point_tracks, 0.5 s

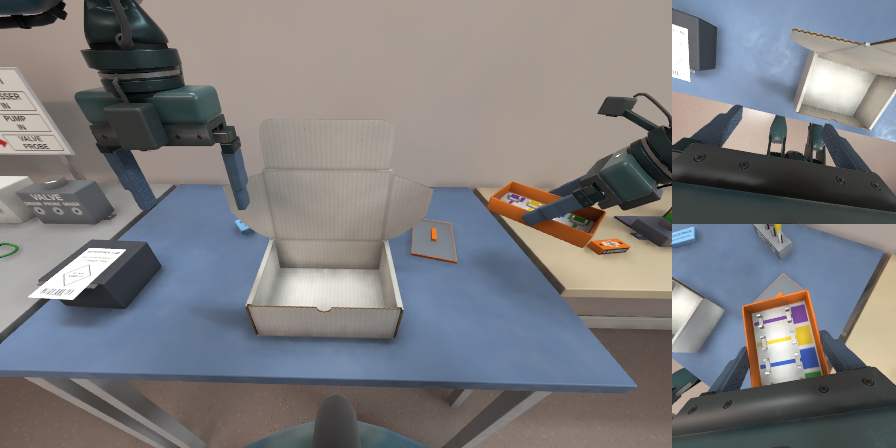R 355 -30 413, -36 39 85, 77 -39 51, 93. L -178 -32 303, 0 80 61, 100 0 0, 110. Base. Head 0 37. Camera 1251, 0 -80 -60
0: (645.0, 163.2, 0.312)
1: (531.2, 217.6, 0.385)
2: (553.6, 194.3, 0.442)
10: (147.6, 88.2, 0.230)
11: (244.7, 197.0, 0.303)
12: (140.6, 197.1, 0.303)
base: (0.000, 0.000, 0.000)
head: (0.001, 0.649)

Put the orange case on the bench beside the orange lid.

0: (615.5, 254.0, 0.322)
1: (512.4, 293.6, 0.390)
2: (530.5, 259.2, 0.452)
10: (147.1, 88.2, 0.230)
11: (244.5, 197.2, 0.302)
12: (140.2, 197.3, 0.302)
